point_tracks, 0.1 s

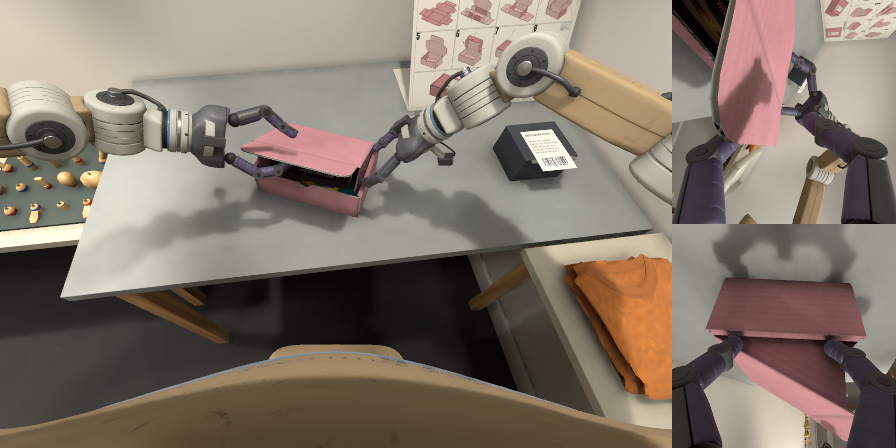R 73 -124 616, -54 23 81, -32 83 -46, 77, tips 0 -47 146, 0 46 146. L -85 -130 515, 88 2 47, 23 -90 -38, 35, tips 0 26 146, 0 -26 147. Base. Head 0 60. Camera 567, 0 -50 -87
0: (415.4, 134.9, 0.519)
1: (377.1, 145.5, 0.638)
2: (364.3, 180.5, 0.594)
3: (0.000, -0.047, 0.146)
4: (0.000, 0.046, 0.146)
10: (209.6, 135.6, 0.458)
11: (288.0, 130.4, 0.504)
12: (282.7, 162.6, 0.525)
13: (0.000, 0.026, 0.146)
14: (0.000, -0.026, 0.147)
base: (0.000, 0.000, 0.000)
head: (0.000, 1.046)

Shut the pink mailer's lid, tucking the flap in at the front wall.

0: (414.3, 136.6, 0.527)
1: (375.0, 148.7, 0.644)
2: (365.3, 183.3, 0.600)
3: (0.000, -0.046, 0.146)
4: (0.000, 0.046, 0.147)
10: (209.7, 139.6, 0.450)
11: (289.1, 129.2, 0.492)
12: (285.2, 160.9, 0.517)
13: (0.000, 0.026, 0.147)
14: (0.000, -0.025, 0.147)
head: (0.000, 1.044)
